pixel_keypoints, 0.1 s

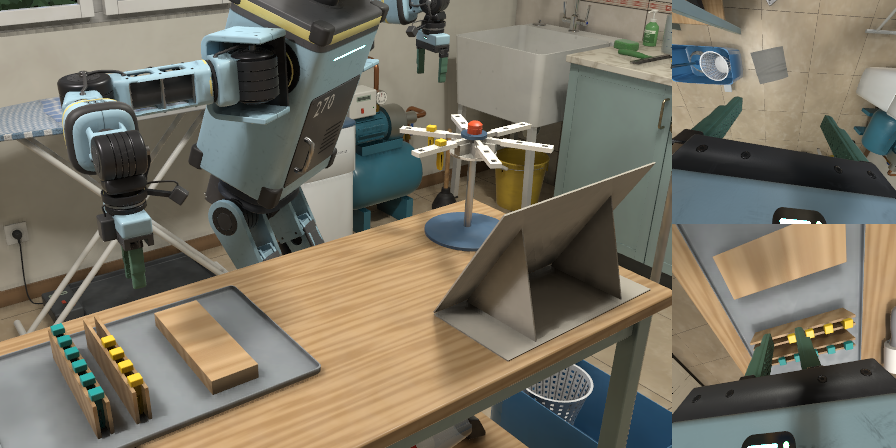R -329 84 1228, 1 91 42, 50 36 -79, 31. L 279 -442 2202, 0 91 42, -41 -38 83, 110. Base. Camera 770, 0 -91 -42

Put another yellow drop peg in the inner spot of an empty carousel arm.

R267514491273604490281624491 L595213500582268500605282500 B500500500
